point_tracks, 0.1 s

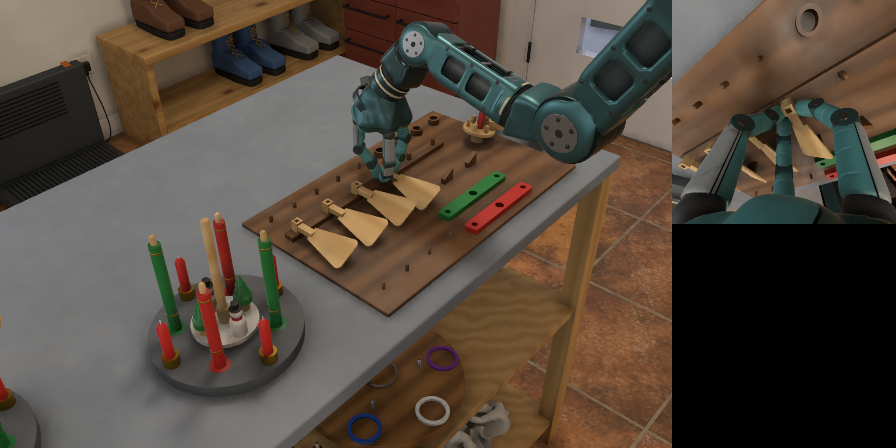R 80 -91 1200, 5 80 60, 95 14 -27, 10, tips 0 -7 154, 21 12 153, -7 4 154. Base. Camera 690, -5 -80 -60
0: (380.6, 106.5, 1.128)
1: (373.3, 168.5, 1.204)
2: (390.2, 170.5, 1.197)
3: (0.000, -0.007, 0.154)
4: (0.021, 0.012, 0.153)
5: (-0.007, 0.004, 0.154)
base: (0.000, 0.000, 0.000)

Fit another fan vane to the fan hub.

0: (380.5, 106.6, 1.128)
1: (375.0, 168.7, 1.204)
2: (388.3, 170.3, 1.197)
3: (0.000, 0.015, 0.140)
4: (-0.003, -0.002, 0.139)
5: (0.019, -0.011, 0.134)
